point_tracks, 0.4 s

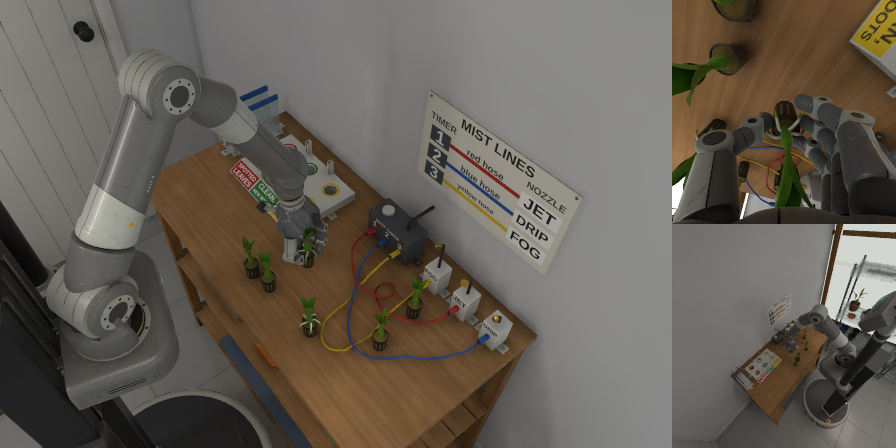R -80 70 1457, 12 69 71, 41 -69 60, 32, tips 0 -26 175, 30 21 177, 0 29 179, -30 21 177. Camera 1258, 0 -64 -77
0: (295.7, 217.8, 1.372)
1: (299.0, 258.0, 1.442)
2: (308.2, 243.3, 1.473)
3: (0.000, -0.026, 0.175)
4: (0.030, 0.021, 0.177)
5: (0.000, 0.029, 0.179)
6: (-0.030, 0.021, 0.177)

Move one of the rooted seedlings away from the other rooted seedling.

0: (296.1, 228.6, 1.411)
1: (301.2, 264.6, 1.487)
2: (306.8, 254.0, 1.509)
3: (0.000, -0.021, 0.174)
5: (0.000, 0.019, 0.177)
6: (-0.030, 0.022, 0.177)
